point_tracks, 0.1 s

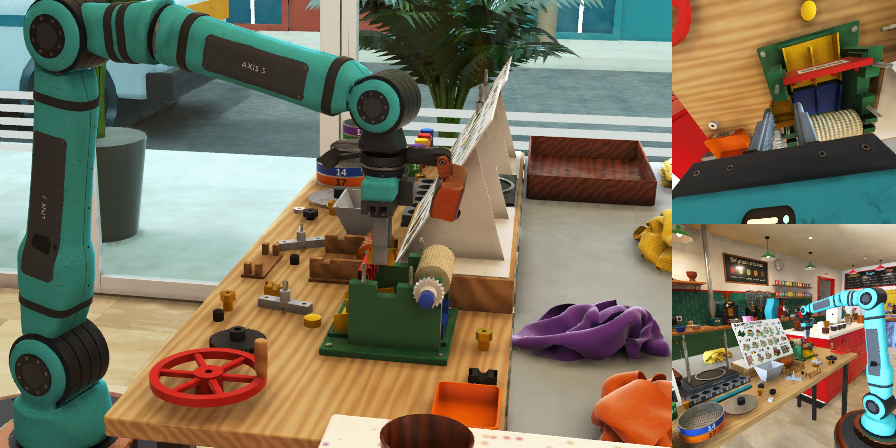R 67 41 1474, -1 95 30, 20 -30 93, 27. Base. Camera 1414, 1 -96 -30
0: (382.6, 172.1, 1.438)
1: (378.3, 256.2, 1.452)
2: (383.3, 246.0, 1.496)
base: (0.000, 0.000, 0.000)

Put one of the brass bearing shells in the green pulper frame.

0: (387.2, 188.5, 1.438)
1: (384.6, 269.4, 1.465)
2: (386.7, 264.9, 1.483)
